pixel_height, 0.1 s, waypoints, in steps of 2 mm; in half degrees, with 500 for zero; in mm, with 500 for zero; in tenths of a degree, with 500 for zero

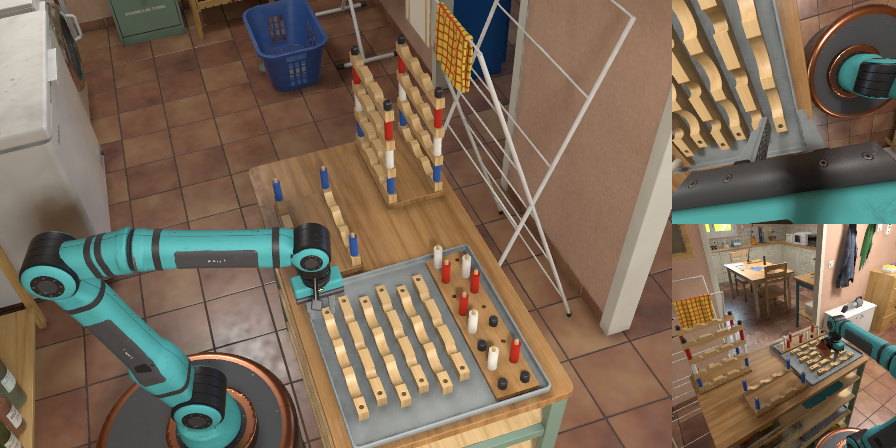R -146 1333 1028, 0 100 2, -96 1 -28, 39. Base. Camera 2300, -6 71 70, 100 8 0

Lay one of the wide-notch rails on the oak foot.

R334333471498500500500 B500501500
